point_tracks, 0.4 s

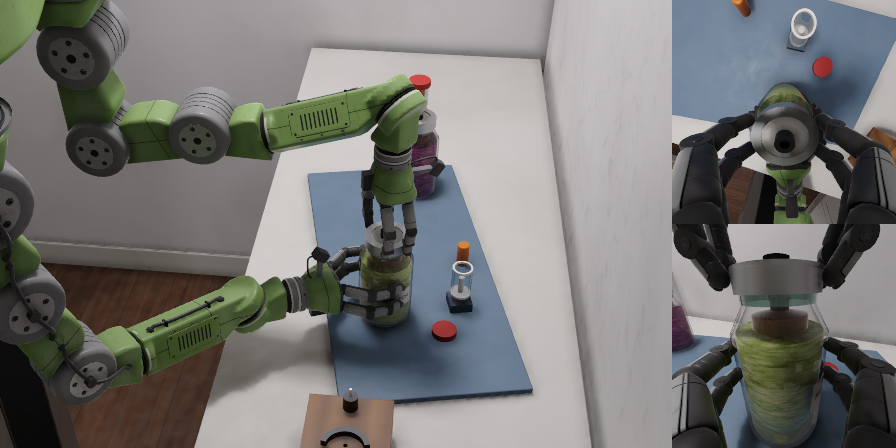R 84 92 1587, 94 -16 31, 35 57 -74, 93, tips 18 -58 147, 18 51 147, -18 51 147, -18 -58 147. L 87 18 1537, -2 79 61, 28 59 -76, 67, tips 20 42 146, 18 -41 147, -18 -41 146, -18 42 147. Base. Camera 1143, 0 -79 -61
0: (318.1, 288.9, 1.550)
1: (370.9, 256.6, 1.629)
2: (396.0, 296.8, 1.546)
3: (0.018, -0.058, 0.147)
4: (0.018, 0.051, 0.147)
5: (-0.018, 0.051, 0.147)
6: (-0.018, -0.058, 0.147)
10: (390.2, 175.2, 1.464)
11: (394.9, 249.6, 1.505)
12: (378.3, 218.6, 1.570)
13: (0.020, 0.042, 0.146)
14: (0.018, -0.041, 0.147)
15: (-0.018, -0.041, 0.146)
16: (-0.018, 0.042, 0.147)
base: (0.000, 0.000, 0.000)

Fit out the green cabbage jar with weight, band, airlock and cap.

0: (317.9, 289.1, 1.550)
1: (368.7, 253.7, 1.636)
2: (398.0, 300.0, 1.539)
3: (0.018, -0.063, 0.147)
4: (0.018, 0.063, 0.147)
5: (-0.018, 0.063, 0.147)
6: (-0.018, -0.063, 0.147)
10: (390.3, 175.2, 1.463)
11: (396.1, 251.8, 1.500)
12: (377.4, 216.6, 1.574)
13: (0.018, 0.047, 0.146)
14: (0.018, -0.046, 0.147)
15: (-0.018, -0.048, 0.146)
16: (-0.018, 0.047, 0.147)
